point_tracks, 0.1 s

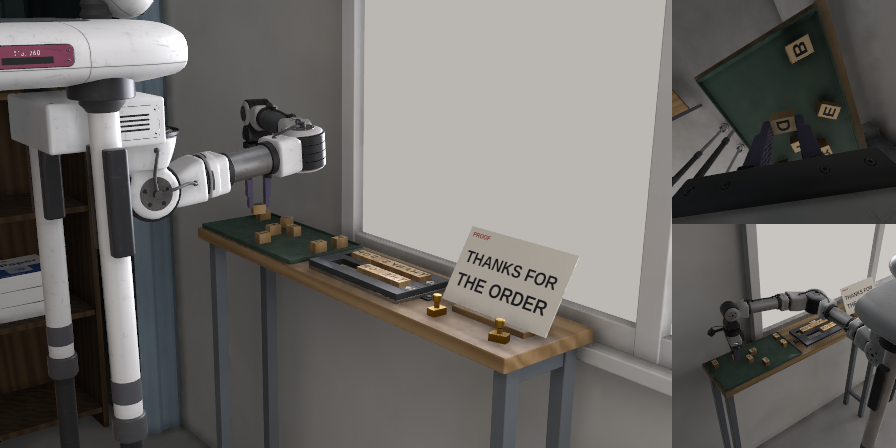R -193 -54 2167, 0 97 26, 92 -10 38, 31. Base. Camera 564, 0 -97 -25
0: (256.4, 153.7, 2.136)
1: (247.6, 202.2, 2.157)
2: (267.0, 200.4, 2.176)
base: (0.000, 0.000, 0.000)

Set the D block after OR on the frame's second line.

0: (265.2, 155.3, 2.099)
1: (261.9, 203.9, 2.128)
2: (270.3, 203.7, 2.130)
